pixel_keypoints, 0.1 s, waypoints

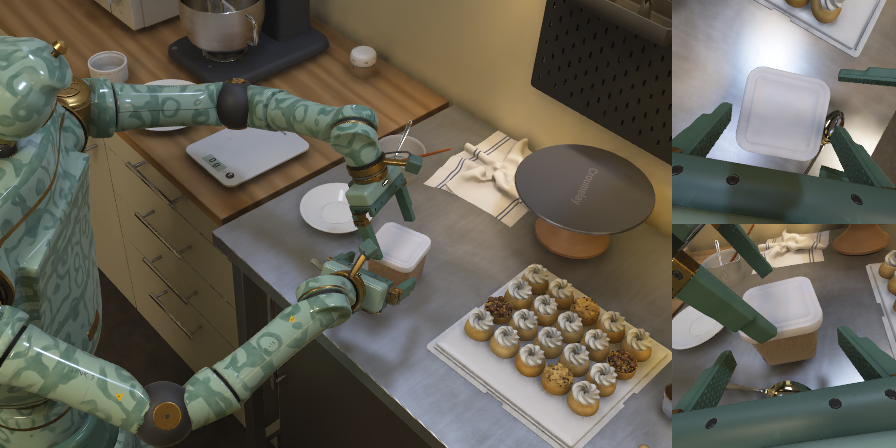R 75 82 1563, 45 -19 87, 86 36 -37, 110. L 100 17 1593, 33 82 46, -53 57 -63, 107. Camera 1195, 2 -74 -68

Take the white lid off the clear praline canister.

R521599528519553526582594527 L538443507541559507575498507
